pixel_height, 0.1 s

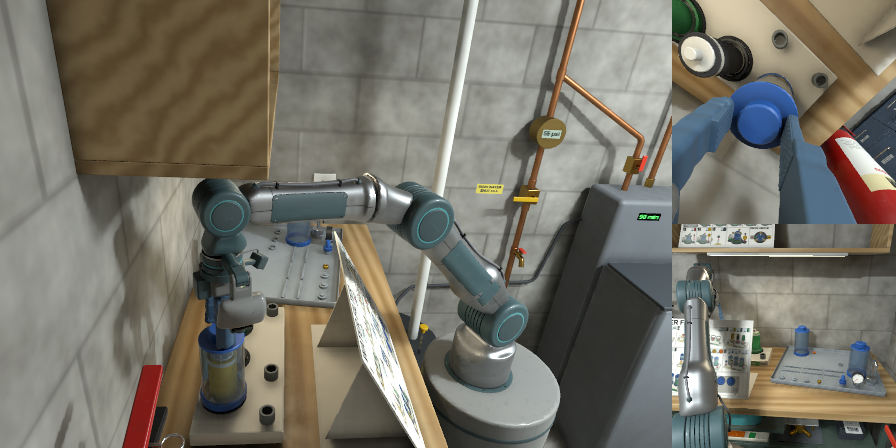R -155 527 632, -1 100 0, 48 0 -88, 53. Base. Camera 720, 3 42 91, 100 -7 0

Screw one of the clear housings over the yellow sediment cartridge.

R231334193500442500500 B500500500
